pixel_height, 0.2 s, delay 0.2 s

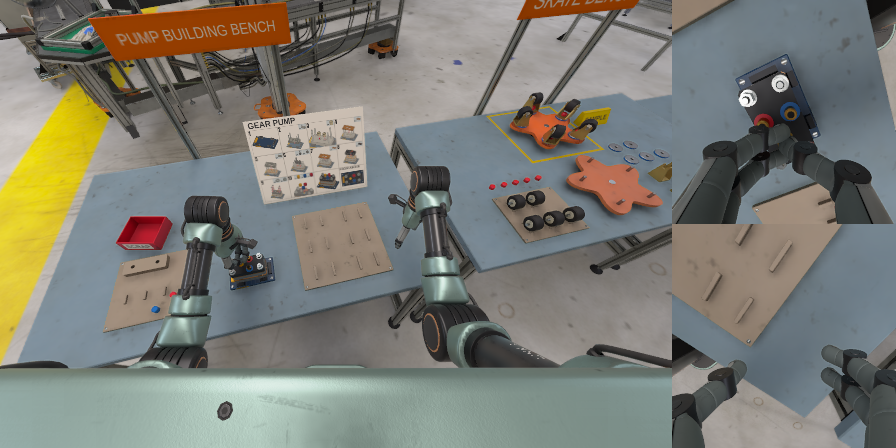R 212 656 402, -1 100 1, 58 0 81, 69, tips 0 -44 146, 12 43 147, -12 43 146. L -286 676 327, -1 100 -2, -24 -2 -97, 0, tips 0 4 143, 12 -3 145, -12 -2 144. Base. Head 0 56. Camera 778, 0 83 56, 100 0 0

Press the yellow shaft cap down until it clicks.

R404233121500500500500t500500500i500500500m500500500 L239260097499500499500t500494497i500504498m500505498 B500500500 E501500
